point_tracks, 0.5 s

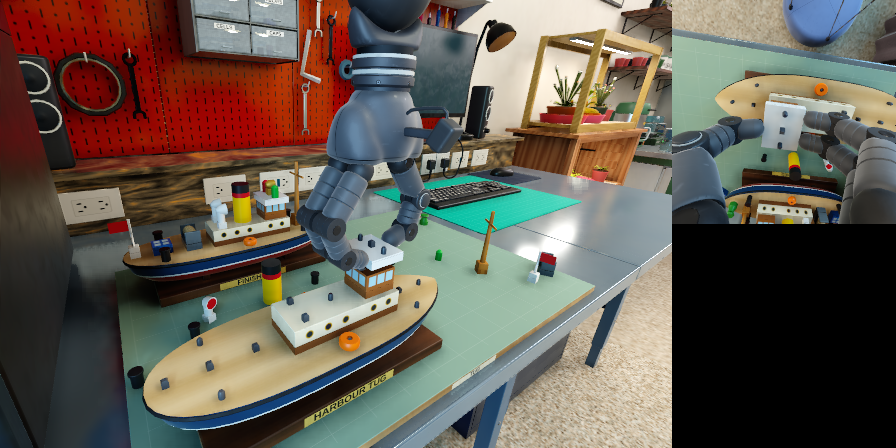R 39 35 382, -3 93 37, -78 21 -59, 43, tips 0 -35 159, 15 31 160, -15 29 160. Camera 1174, 3 -93 -36
0: (376.5, 148.1, 0.337)
1: (387.2, 245.9, 0.400)
2: (348.5, 260.1, 0.363)
3: (0.000, -0.035, 0.159)
4: (0.015, 0.031, 0.160)
5: (-0.015, 0.029, 0.160)

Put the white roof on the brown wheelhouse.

0: (376.5, 157.6, 0.341)
1: (382.9, 254.8, 0.399)
2: (353.7, 265.9, 0.371)
3: (0.000, -0.032, 0.159)
4: (0.015, 0.029, 0.159)
5: (-0.015, 0.026, 0.160)
